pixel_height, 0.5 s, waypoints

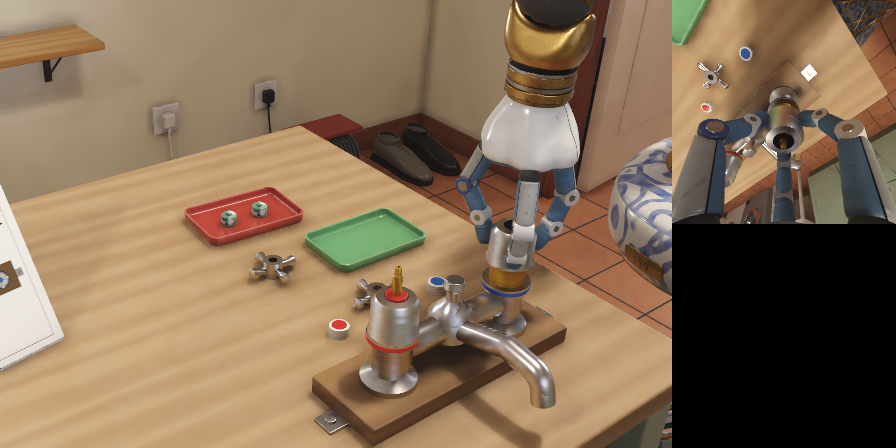R 190 438 741, 0 100 -1, 80 0 -60, 37, tips 0 -27 146, 23 13 146, -23 13 146. Camera 556, 2 50 87, 100 -4 0

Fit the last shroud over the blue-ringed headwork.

R510252104500499500486t500517493i476487487m524488488
